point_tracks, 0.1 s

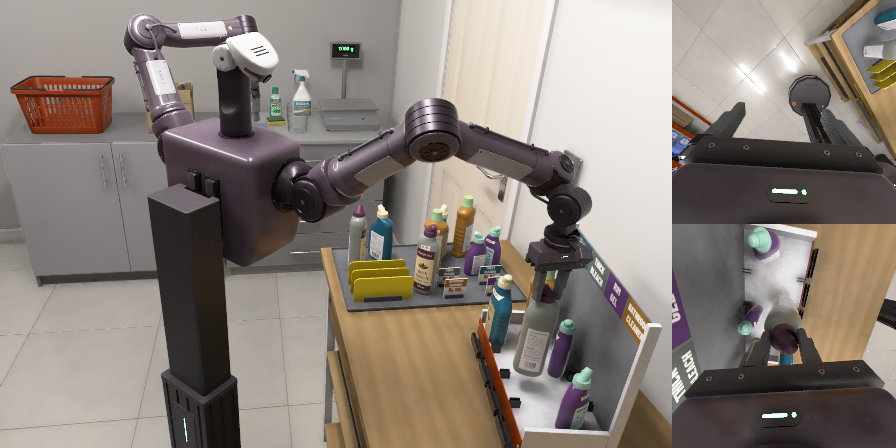R 453 150 1174, -4 89 45, -98 6 -20, 38. L -294 -347 1720, -4 89 45, 80 30 -53, 110. Base. Camera 959, 3 -89 -45
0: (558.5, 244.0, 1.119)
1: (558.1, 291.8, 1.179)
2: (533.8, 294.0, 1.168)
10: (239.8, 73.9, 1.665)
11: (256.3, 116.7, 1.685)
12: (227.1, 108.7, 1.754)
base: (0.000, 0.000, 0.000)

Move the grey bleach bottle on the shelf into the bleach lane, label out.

0: (556.1, 241.6, 1.125)
1: (553.5, 288.3, 1.188)
2: (533.8, 292.6, 1.170)
10: (239.6, 73.9, 1.666)
11: (256.2, 116.7, 1.686)
12: (227.0, 108.8, 1.754)
